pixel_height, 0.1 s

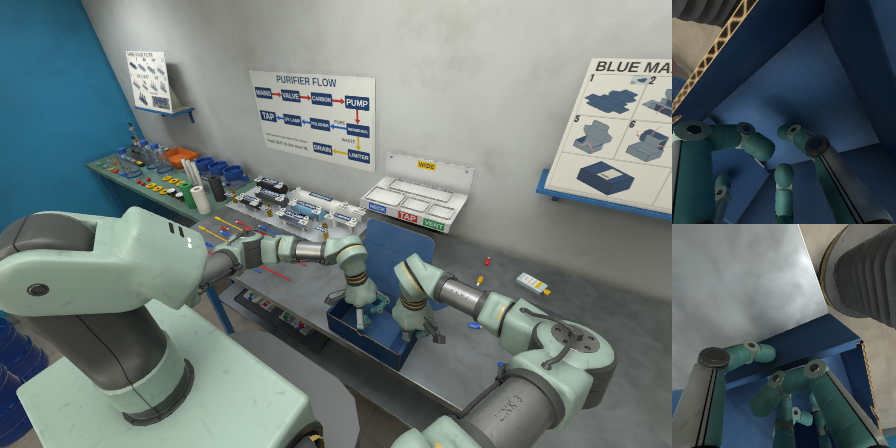R 140 719 462, 3 100 4, -100 3 4, 28, tips 0 -19 138, -17 -11 95, -23 13 148. L 37 757 541, 17 97 -18, -71 25 66, 10, tips 0 0 147, 17 -9 109, -17 -9 108. Base. Camera 784, -5 59 80, 100 8 0

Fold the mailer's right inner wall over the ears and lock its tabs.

R410335064500500500483t500506497i500500500m504497499 L367320027500500500501t500499499i500500500m500500500 B500500500
